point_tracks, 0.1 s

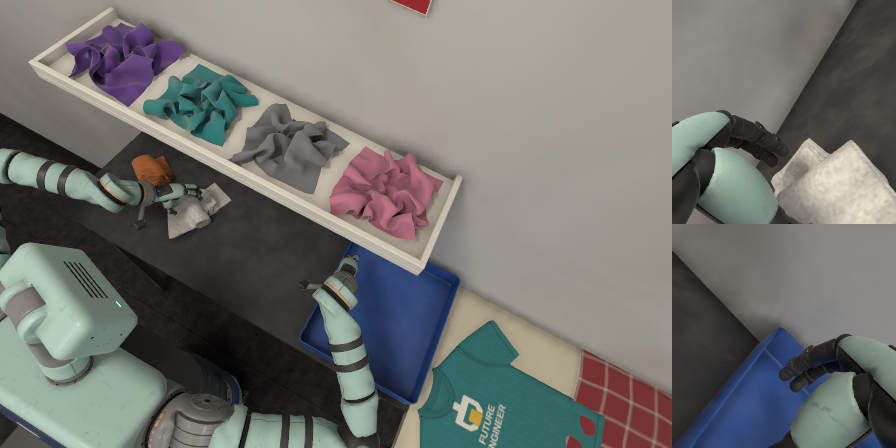R 18 132 918, -8 38 92, 47 -80 37, 68, tips 12 -1 105, 18 79 105, 3 79 105. L -416 -55 998, 5 35 94, -82 56 -16, 67, tips 13 0 105, 18 -79 106, 3 -80 105. Base. Camera 1776, 12 -45 -89
0: (347.4, 261.5, 0.807)
1: (334.2, 289.5, 0.901)
2: (349.9, 260.1, 0.934)
3: (0.012, -0.001, 0.105)
4: (0.018, 0.079, 0.105)
5: (0.003, 0.079, 0.105)
10: (163.8, 184.1, 0.886)
11: (171.5, 212.0, 0.992)
12: (199.1, 194.9, 1.005)
13: (0.013, 0.000, 0.105)
14: (0.018, -0.079, 0.106)
15: (0.003, -0.080, 0.105)
base: (0.000, 0.000, 0.000)

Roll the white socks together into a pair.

0: (347.4, 261.5, 0.806)
1: (334.1, 289.5, 0.901)
2: (349.9, 260.1, 0.933)
4: (0.018, 0.080, 0.105)
5: (0.003, 0.080, 0.105)
10: (168.6, 187.1, 0.903)
11: (176.2, 213.9, 1.009)
12: (202.6, 196.5, 1.023)
13: (0.013, -0.002, 0.104)
14: (0.018, -0.077, 0.105)
15: (0.003, -0.077, 0.105)
